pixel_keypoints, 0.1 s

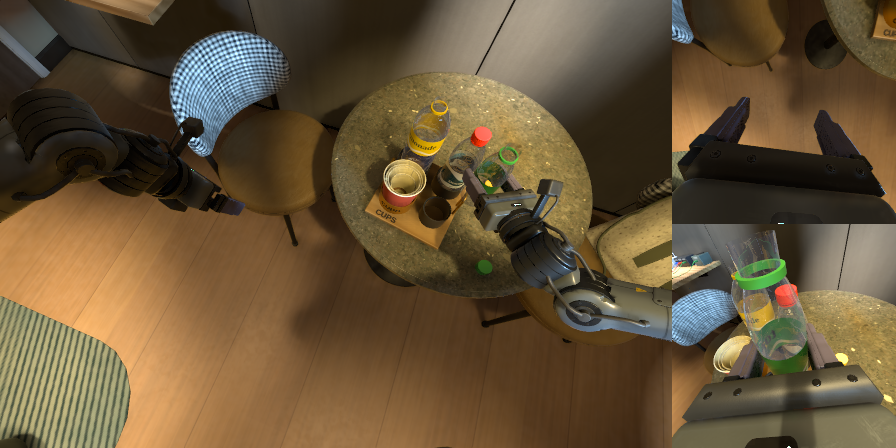R 301 -99 619, -14 -76 64, 99 -13 6, 56. L -234 -58 604, 17 10 98, 82 53 -20, 91. Base. Camera 1542, 0 -36 -93

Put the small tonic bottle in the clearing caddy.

R656496534610436526641427529 L341433500 B500500500
